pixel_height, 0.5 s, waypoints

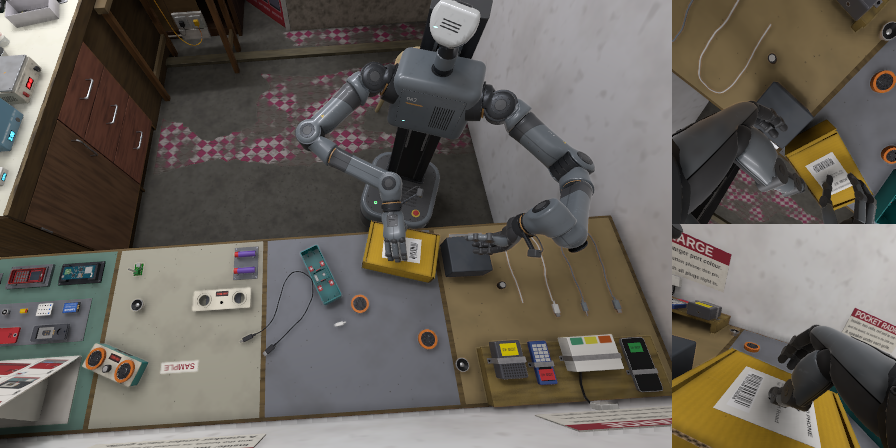R 184 991 292, 24 83 -49, -20 -45 -87, 39, tips 17 19 123, 26 75 124, 6 75 124, -15 75 121. L 380 903 289, -84 53 10, -53 -85 6, 75, tips 17 -1 124, 28 -92 125, 6 -92 124, -17 -93 121. Base. Camera 1097, -3 93 37, 100 3 0

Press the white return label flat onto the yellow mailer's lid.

R413252117500500500501t500499500i500500500m500499500r500500500 L477242199501497499501t500500500i500500500m500500500r500500500 B500500500
